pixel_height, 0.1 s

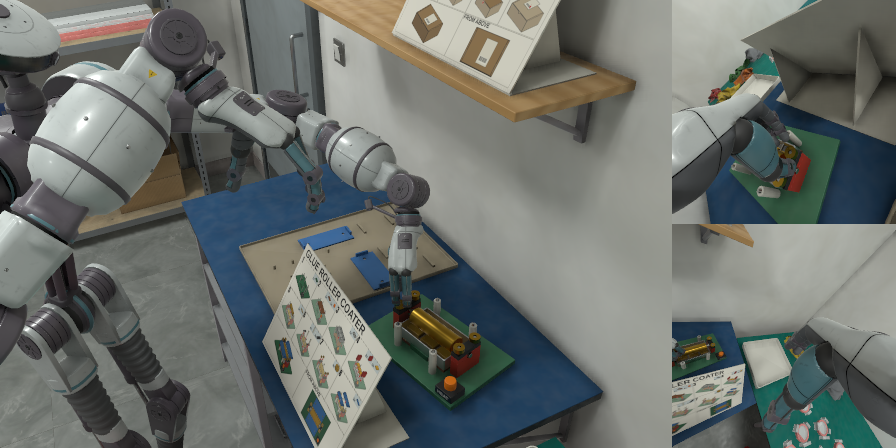R -125 473 809, 0 100 1, 93 0 -38, 119, tips 21 -14 152, 30 130 154, 6 130 155. L 99 987 1154, 0 100 -1, 8 1 100, 34, tips 22 -31 154, 30 -85 155, 6 -85 155. Base. Camera 1118, -3 56 83, 100 6 0

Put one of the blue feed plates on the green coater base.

R272188645 L393284132500497500509t499505500i500495500m500494500 B500500500
